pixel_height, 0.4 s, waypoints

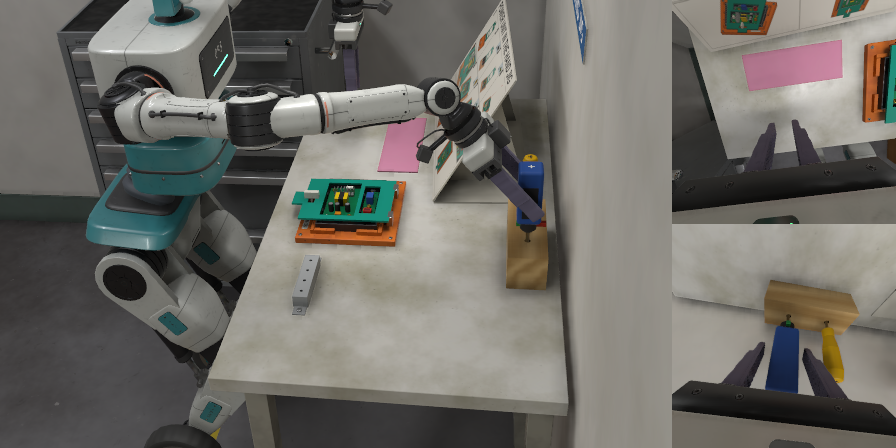R 284 842 1248, 63 77 -10, 15 0 99, 70. L -23 872 1805, 0 100 0, -16 0 -99, 30. Base. Camera 1000, -4 57 82, 100 7 0

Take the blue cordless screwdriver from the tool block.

R537203149500501500500 L352086128 B500500500
